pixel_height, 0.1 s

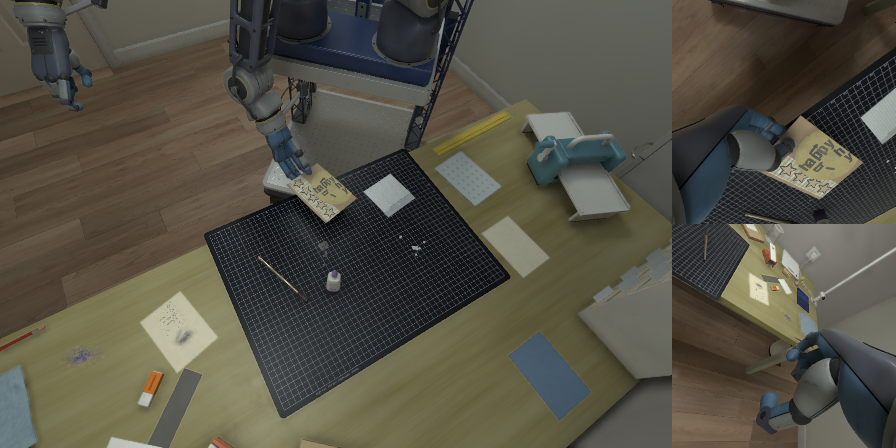R -438 453 500, 1 100 0, 9 0 -100, 30, tips 13 10 91, 13 68 91, 5 36 62, -8 34 55. L -33 604 462, 68 30 -67, 20 -95 -22, 0, tips 16 -49 98, 18 -58 106, 4 -59 105, -10 -60 102. Camera 666, 4 88 48, 100 -5 0

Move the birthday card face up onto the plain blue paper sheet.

R085098213500500500501t500500500i500500500m500500500r500500500 L310172063500500500501t500497499i500502500m500500500r500500500
